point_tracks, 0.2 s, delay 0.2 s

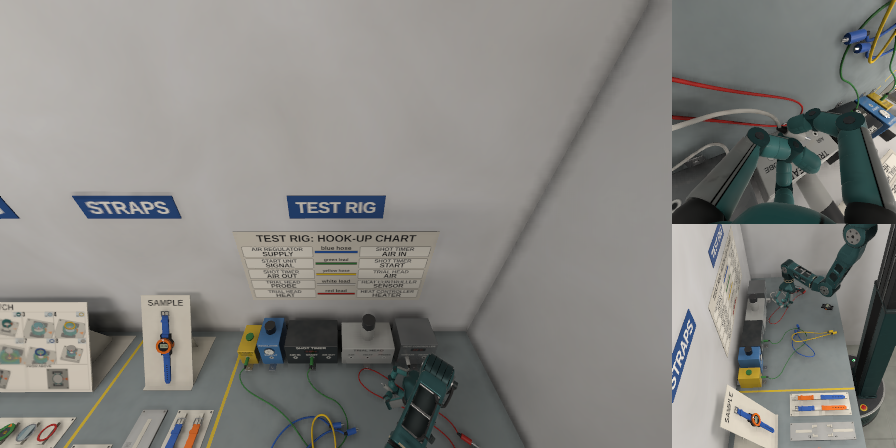R 168 521 696, -55 51 67, -73 -68 -8, 20, tips 0 29 106, 12 7 136, -11 6 136. Base. Head 0 33. Camera 1668, 0 -84 -55
0: (419.7, 390.4, 0.616)
1: (393.5, 394.8, 0.698)
2: (384.3, 386.6, 0.695)
3: (0.000, 0.029, 0.106)
4: (0.012, 0.007, 0.136)
5: (-0.011, 0.006, 0.136)
base: (0.000, 0.000, 0.000)
head: (-0.001, 0.579)

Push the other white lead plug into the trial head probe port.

0: (416.4, 395.6, 0.606)
1: (391.0, 391.2, 0.701)
2: (386.0, 384.1, 0.703)
4: (0.000, -0.001, 0.126)
5: (0.001, 0.000, 0.126)
